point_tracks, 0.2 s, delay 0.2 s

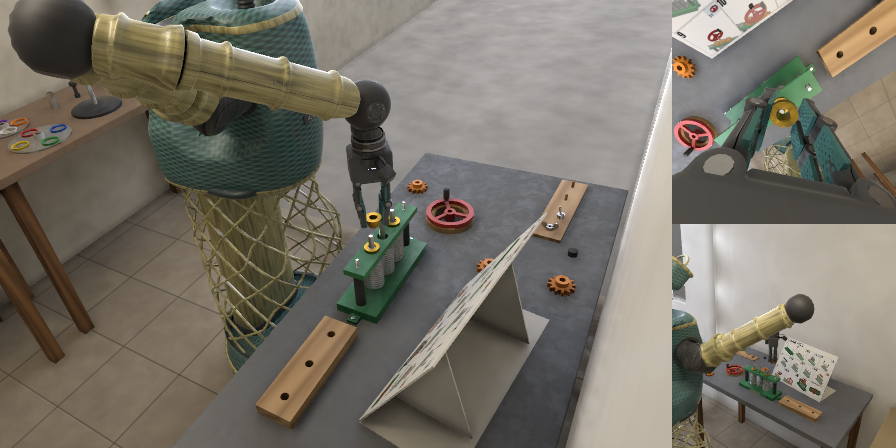R 74 -23 1062, 9 80 59, -99 14 -3, 30. Base. Camera 862, -10 -80 -59
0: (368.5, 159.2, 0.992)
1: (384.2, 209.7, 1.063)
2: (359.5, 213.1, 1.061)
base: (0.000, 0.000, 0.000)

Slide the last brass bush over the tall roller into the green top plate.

0: (374.3, 142.4, 1.031)
1: (382.1, 193.8, 1.100)
2: (372.5, 193.6, 1.104)
